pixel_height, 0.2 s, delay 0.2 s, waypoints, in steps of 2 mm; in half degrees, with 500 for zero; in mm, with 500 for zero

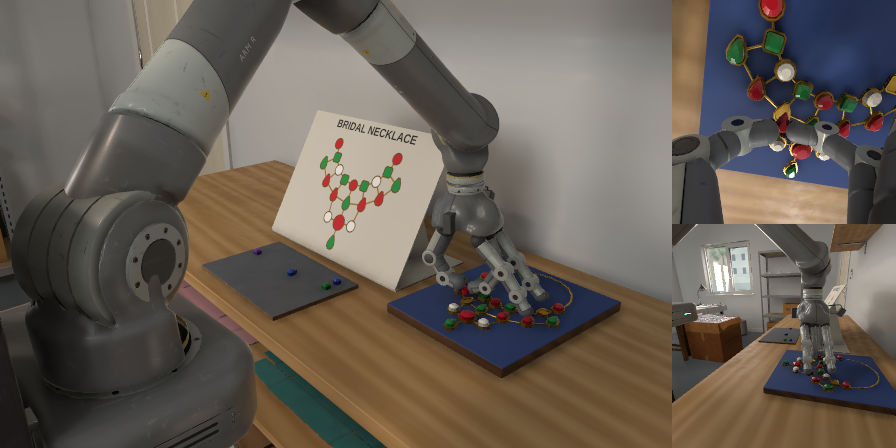R 209 479 916, 5 100 -5, 78 -7 -62, 6, tips 0 -17 158, 30 115 165, 0 12 161, -30 114 165. Camera 1324, -1 36 93, 100 3 0

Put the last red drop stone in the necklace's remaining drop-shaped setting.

R466292419501501500494t500502499i500504497m500497499r500500500
